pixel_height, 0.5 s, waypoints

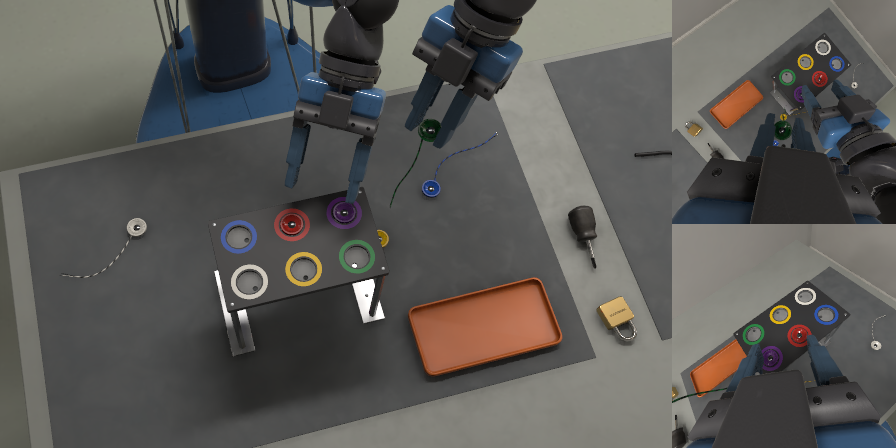R 14 894 446, -20 66 -72, -97 0 26, 64. L 132 799 472, -30 87 -40, -81 -1 59, 27. Camera 1128, 3 91 40, 100 -3 0

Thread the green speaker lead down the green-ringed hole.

R341189237490480501500 L405175367500458500473
